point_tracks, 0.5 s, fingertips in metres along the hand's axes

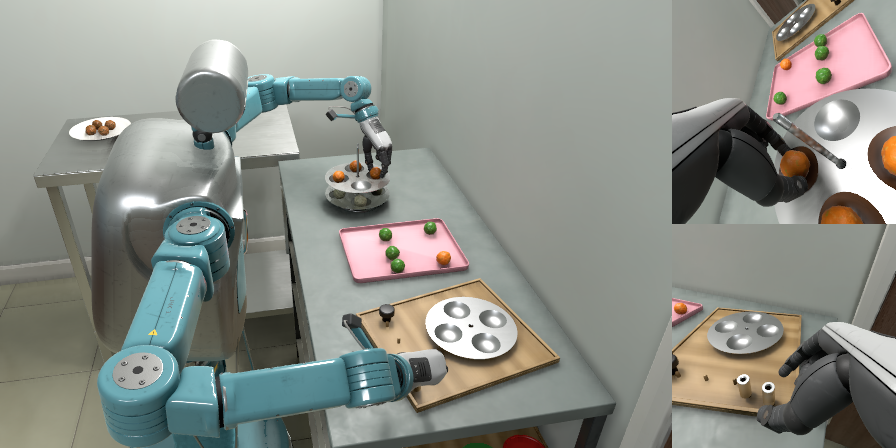R 123 242 943, -9 34 94, 99 -10 13, 26, tips 15 18 124, 15 75 126, 6 43 75. L 110 -144 1528, 2 84 54, -63 -41 66, 16, tips 15 -25 124, 16 -68 125, 7 -44 64. Base. Camera 793, -2 -84 -54
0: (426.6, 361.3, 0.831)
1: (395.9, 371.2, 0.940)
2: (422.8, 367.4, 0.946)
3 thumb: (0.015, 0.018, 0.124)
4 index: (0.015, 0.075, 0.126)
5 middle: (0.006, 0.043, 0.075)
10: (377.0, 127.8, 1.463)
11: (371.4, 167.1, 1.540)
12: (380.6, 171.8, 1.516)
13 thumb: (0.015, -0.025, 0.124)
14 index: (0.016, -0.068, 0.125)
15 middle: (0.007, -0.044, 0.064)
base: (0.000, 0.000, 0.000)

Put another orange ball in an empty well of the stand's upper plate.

0: (426.6, 361.3, 0.831)
1: (395.8, 371.2, 0.940)
2: (422.9, 367.5, 0.946)
5 middle: (0.006, 0.043, 0.074)
10: (376.9, 125.5, 1.460)
11: (371.2, 164.9, 1.537)
12: (380.9, 169.8, 1.512)
13 thumb: (0.015, -0.024, 0.124)
14 index: (0.015, -0.069, 0.125)
